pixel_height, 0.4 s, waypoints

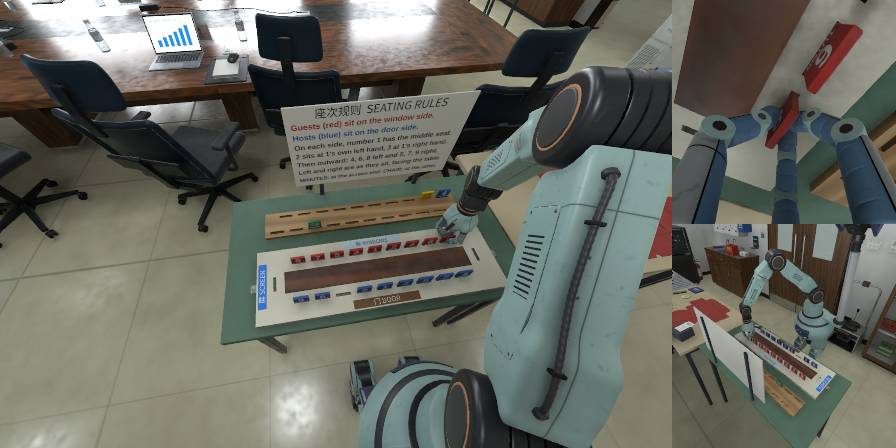R 371 695 406, 2 100 -3, -16 4 99, 3, tips 0 -11 147, 6 7 144, -6 7 144. Base. Camera 719, 0 83 55, 100 0 0

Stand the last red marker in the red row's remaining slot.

R447236024500500500497t500499500i501500500m499500500 B500500500
